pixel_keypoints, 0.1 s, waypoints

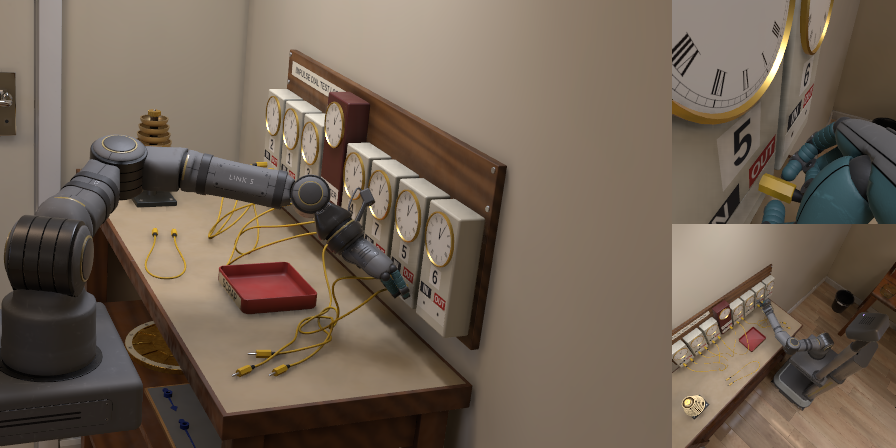R 106 114 1712, 50 69 52, 41 34 -85, 11, tips 13 23 90, 14 55 92, 5 37 55. Base. Camera 760, 9 -94 -33

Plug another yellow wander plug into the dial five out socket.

R522509496554578497563590495t501497501i500502500m500498509 B500500500
